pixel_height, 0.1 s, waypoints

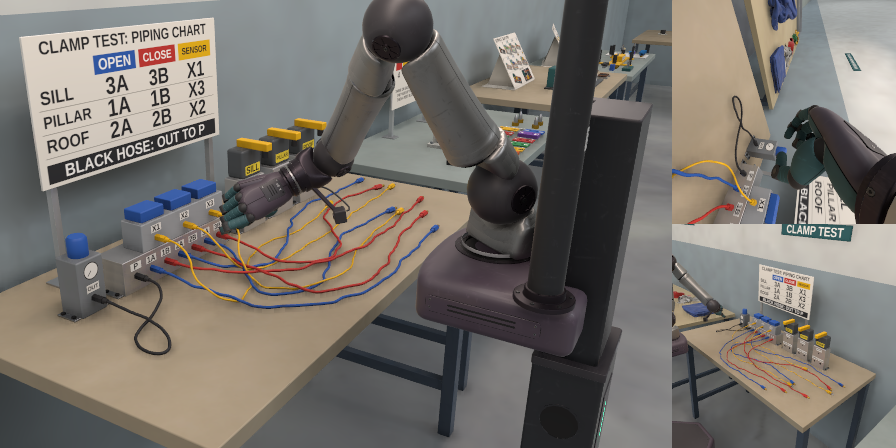R -189 477 1177, -70 64 31, -48 -11 -87, 12, tips 17 28 107, 18 66 108, 6 43 74, -10 41 66, -21 39 59. Base. Camera 671, 1 37 93, 100 -2 0

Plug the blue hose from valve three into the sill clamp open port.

R228228194500502500499t500500500i499500501m500500500r500500500l500500499 B498374501
